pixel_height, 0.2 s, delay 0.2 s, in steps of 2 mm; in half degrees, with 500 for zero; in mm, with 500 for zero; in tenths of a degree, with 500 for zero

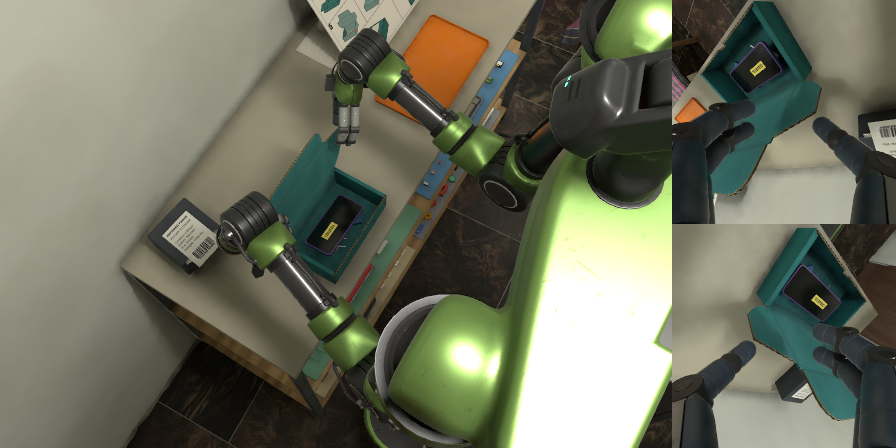R -54 1326 723, -17 90 -40, 22 -36 -91, 51, tips 0 -35 146, 12 34 146, -12 34 146. L -198 1325 491, 28 90 33, -91 36 -23, 52, tips 0 35 145, 12 -34 146, -12 -34 147. Base. Camera 2325, -4 93 36, 100 5 0

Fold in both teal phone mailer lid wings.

R329142483503525499492t500504500i500496500m500496500 L270227484498475501491t500497500i500503500m500503500 B500500500
